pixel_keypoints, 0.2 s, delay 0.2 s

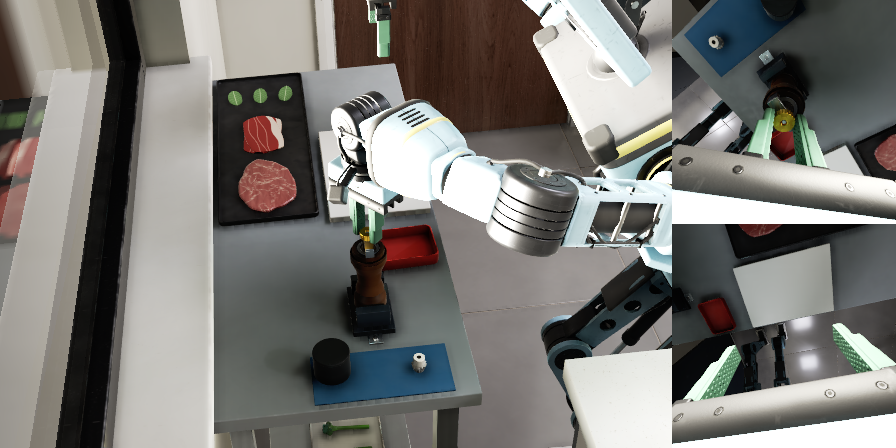R 76 -338 1810, 4 77 64, -10 -64 76, 110. L 49 10 1614, 5 76 65, -74 -40 53, 24. Camera 1235, -5 -76 -65

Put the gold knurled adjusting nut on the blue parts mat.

R541130500 L528415499524507491537505507
